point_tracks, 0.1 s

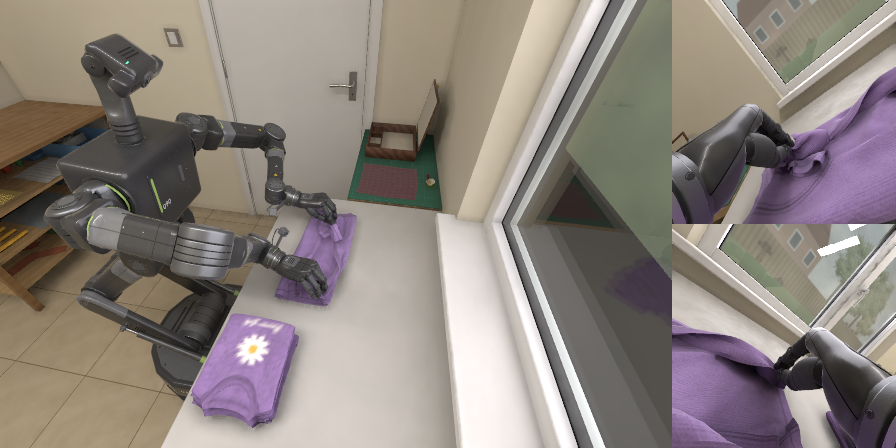R -39 181 864, 56 76 31, 71 -26 -65, 0, tips 15 40 125, 22 50 126, 7 52 126, -13 47 121, -27 49 110. L -15 -9 1062, 62 67 40, -75 37 55, 0, tips 13 -41 124, 22 -48 125, 4 -49 126, -12 -47 121, -28 -49 109. Base. Camera 749, 1 -75 -66
0: (295.6, 255.9, 0.826)
1: (318.8, 287.1, 0.870)
2: (323.6, 286.3, 0.857)
3: (0.015, 0.040, 0.125)
4: (0.022, 0.050, 0.126)
5: (0.007, 0.052, 0.126)
6: (-0.013, 0.047, 0.121)
7: (-0.027, 0.049, 0.110)
10: (308.0, 196.0, 1.014)
11: (328.5, 221.4, 1.067)
12: (332.7, 219.3, 1.057)
13: (0.013, -0.041, 0.124)
14: (0.022, -0.048, 0.125)
15: (0.004, -0.049, 0.126)
16: (-0.012, -0.047, 0.121)
17: (-0.028, -0.049, 0.109)
base: (0.000, 0.000, 0.000)

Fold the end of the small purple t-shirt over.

0: (294.0, 255.7, 0.823)
1: (316.6, 286.7, 0.871)
2: (321.6, 286.0, 0.857)
3: (0.018, 0.059, 0.115)
4: (0.020, 0.044, 0.122)
5: (0.004, 0.051, 0.123)
6: (-0.013, 0.057, 0.122)
7: (-0.028, 0.056, 0.110)
10: (307.3, 194.9, 1.011)
11: (327.0, 220.7, 1.067)
12: (331.5, 218.6, 1.056)
13: (0.017, -0.058, 0.116)
14: (0.021, -0.044, 0.122)
15: (0.005, -0.051, 0.123)
16: (-0.013, -0.056, 0.122)
17: (-0.030, -0.057, 0.110)
base: (0.000, 0.000, 0.001)
